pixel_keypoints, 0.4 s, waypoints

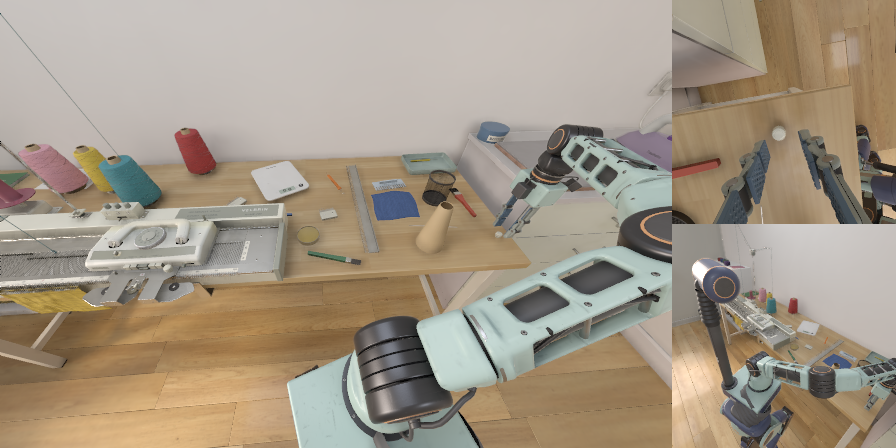R 535 7 708, 0 69 72, 16 71 -68, 40. Base. Camera 526, 0 -69 -72

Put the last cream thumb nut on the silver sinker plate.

R683468537655500531668520533 B500500500
